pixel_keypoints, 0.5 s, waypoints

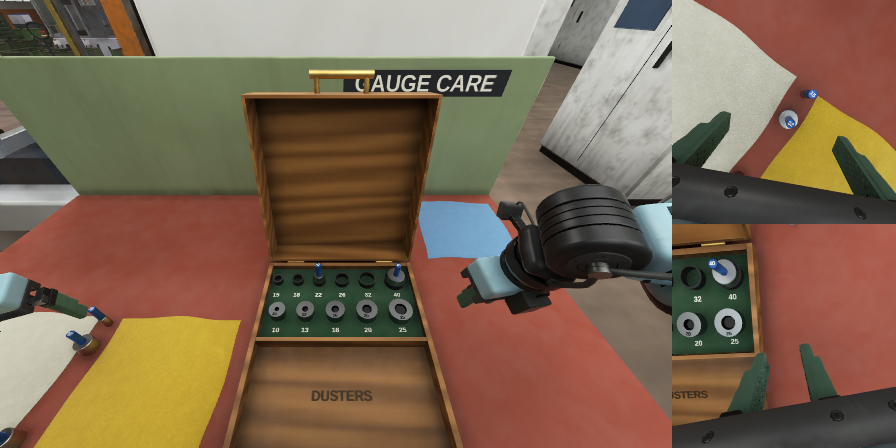R 235 123 415, -4 55 83, 99 -12 12, 34. L -501 165 414, -9 57 82, 93 -24 27, 110. Base. Head 0 41. Camera 518, 0 -75 -66

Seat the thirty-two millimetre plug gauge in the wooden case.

R686566498624612500653605499 L134614517252629511158667516 B499500500
